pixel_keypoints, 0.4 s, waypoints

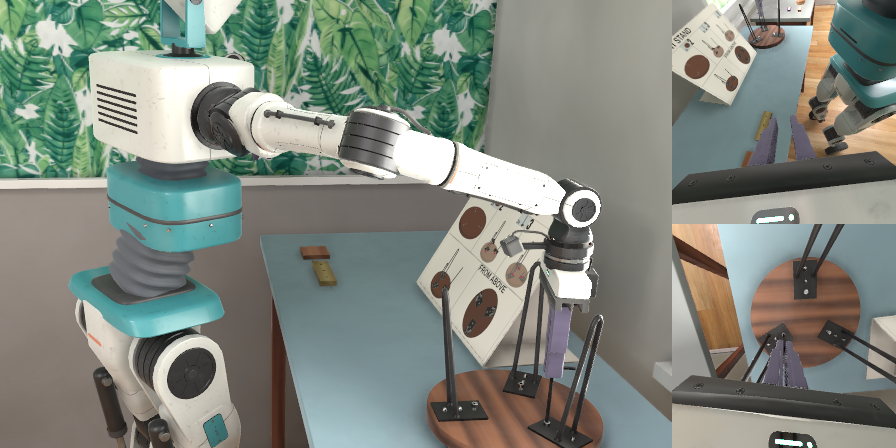R 331 218 1168, -3 96 29, 8 -29 95, 4. L -177 -171 1849, 32 87 -39, -88 11 -47, 24. Base. Camera 666, 3 -96 -29

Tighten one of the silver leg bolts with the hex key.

R723608501714721504715713499 L413333500418394500434392500 B500500500
